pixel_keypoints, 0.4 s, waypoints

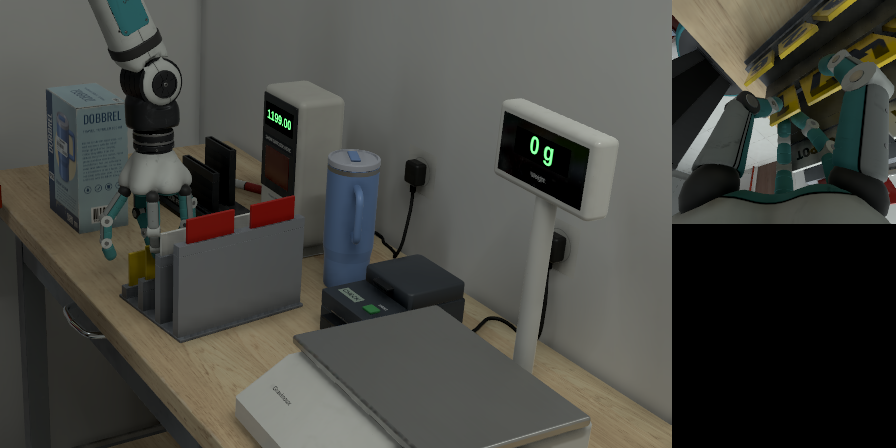R -268 32 1684, -1 95 32, 63 25 -73, 17, tips 0 -16 146, 67 -22 147, 10 14 147, -9 13 146, -67 -22 147. Camera 791, 6 -92 -38

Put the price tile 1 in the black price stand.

R319417500318527498327534503t500509500i500501500m493491495r506491495l500501500
